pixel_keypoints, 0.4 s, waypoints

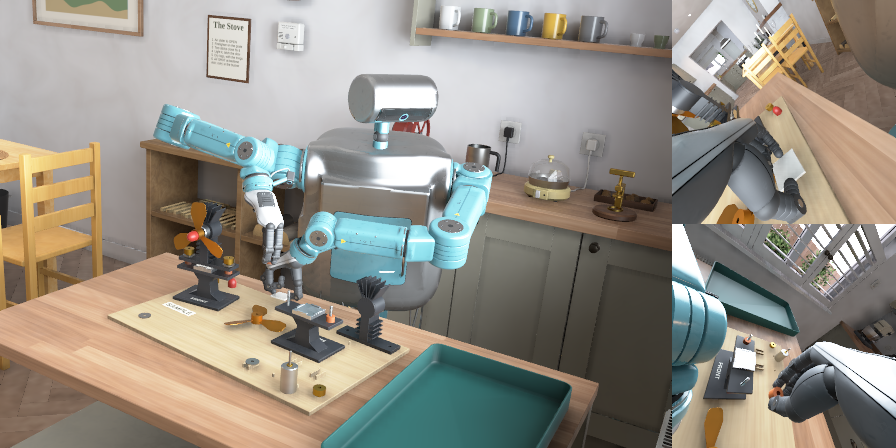R -142 68 1521, -7 95 29, 33 30 -89, 8, tips 15 35 125, 22 60 126, 4 55 125. L -131 176 1714, -8 95 29, 87 21 -45, 21, tips 17 -21 107, 17 -71 108, 6 -44 66. Base. Camera 707, 7 -95 -29

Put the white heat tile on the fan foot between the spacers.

R435466500431544497433550502t502512496i498488496m500499500 L447536500450609502440605498t500496499i501505498m500499498 B500499500
